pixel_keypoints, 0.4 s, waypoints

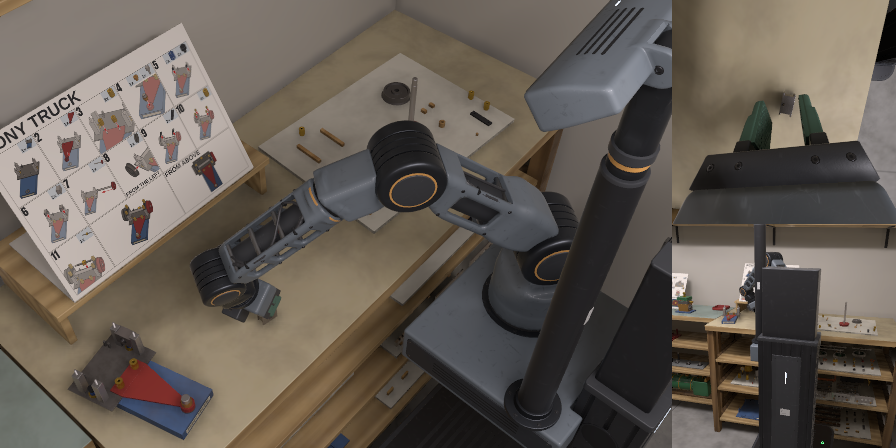R -130 132 1371, 26 27 93, 87 35 -35, 36. Base. Camera 1186, 0 -65 -76

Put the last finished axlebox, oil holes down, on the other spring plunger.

R386601511416602507434632501 B500500500
